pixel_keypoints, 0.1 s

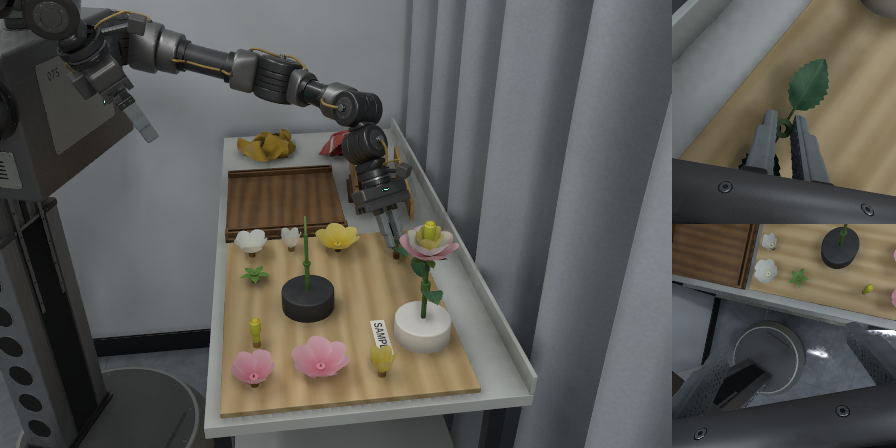R -319 -169 1011, 32 61 72, 54 51 -67, 110. L 123 34 1327, 30 95 3, -84 28 -46, 14. Camera 766, -1 -86 -51

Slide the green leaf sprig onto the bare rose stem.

R256251500 L530427474542514475553508473
